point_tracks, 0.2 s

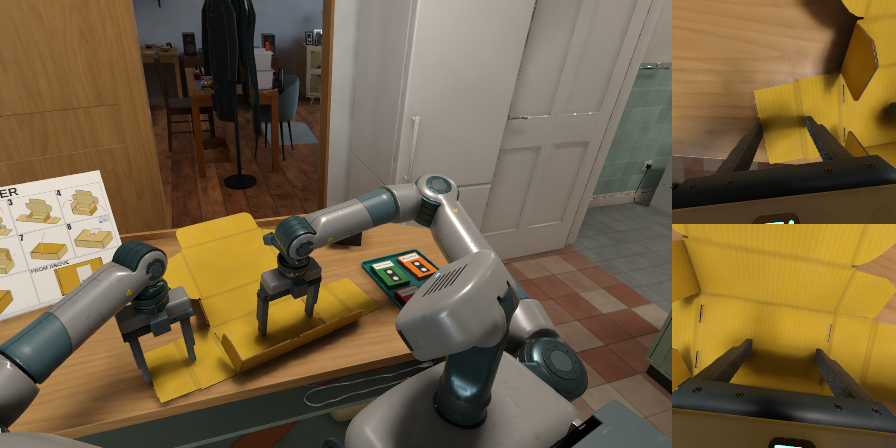R -119 229 1041, -15 78 61, 82 -25 52, 116. L -345 290 902, 0 86 52, 83 -29 48, 80. Base. Camera 1631, 5 -87 -49
0: (289.6, 283.9, 0.969)
1: (259.6, 329.6, 1.006)
2: (309.4, 308.9, 1.077)
10: (156.1, 320.2, 0.840)
11: (192.4, 352.5, 0.926)
12: (143.3, 374.2, 0.878)
base: (0.000, 0.000, 0.000)

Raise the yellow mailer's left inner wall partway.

0: (289.0, 288.2, 0.974)
1: (259.2, 333.6, 1.012)
2: (308.8, 312.8, 1.082)
10: (160.7, 308.1, 0.834)
11: (197.5, 341.0, 0.921)
12: (149.8, 362.5, 0.875)
